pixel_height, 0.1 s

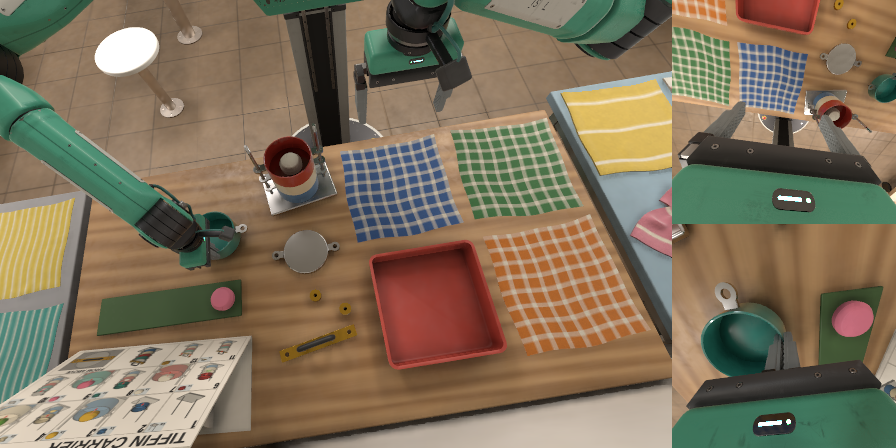R -348 712 202, 0 100 0, 18 0 -98, 2. L 75 385 338, 0 100 0, -99 0 -14, 110. Base. Camera 763, -6 93 36, 100 6 0

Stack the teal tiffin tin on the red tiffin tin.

R206248092500500500498 L400106379500500500500 B500500500
